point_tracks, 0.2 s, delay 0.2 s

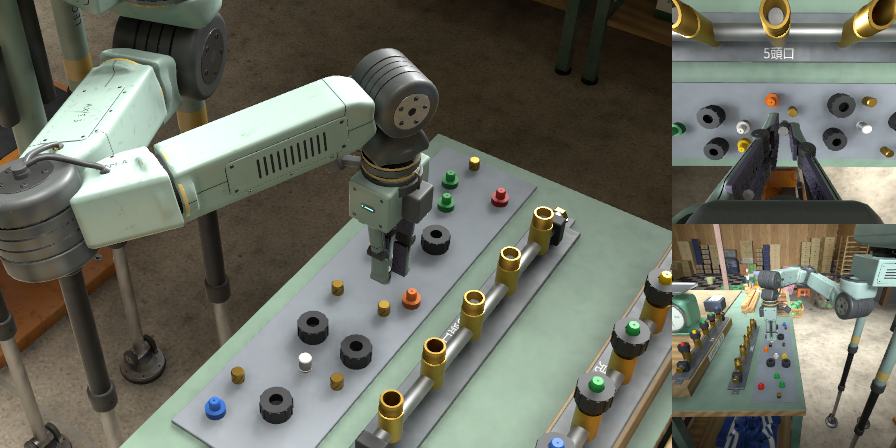R 58 46 1171, 0 72 69, -58 57 -59, 13. Camera 916, 0 -72 -69
0: (388.4, 185.5, 1.088)
1: (392.4, 253.9, 1.181)
2: (377.1, 270.4, 1.162)

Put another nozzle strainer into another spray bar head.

0: (421.9, 208.6, 1.005)
1: (422.4, 281.9, 1.096)
2: (408.5, 297.6, 1.079)
